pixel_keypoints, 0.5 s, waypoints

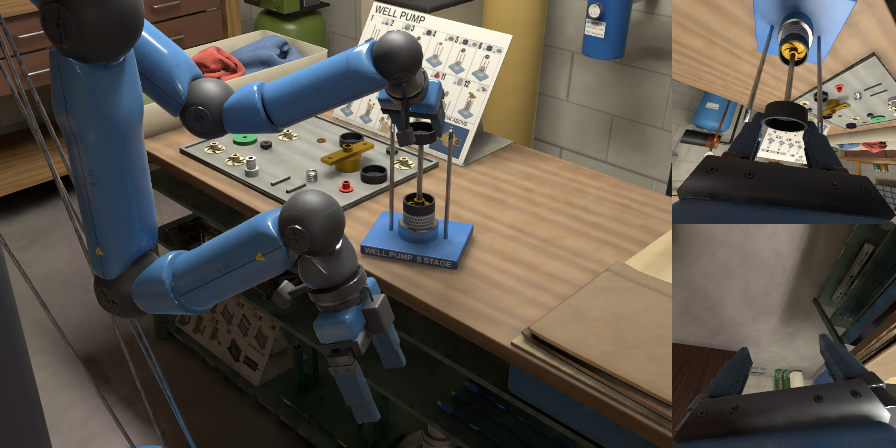R 53 193 1006, 36 87 34, 35 -46 81, 94. L 145 -171 1423, 24 33 91, -94 -15 31, 57. Base. Camera 794, -2 -87 -49

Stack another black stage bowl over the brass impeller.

R507612500 L572299508564345506605352508 B500500500
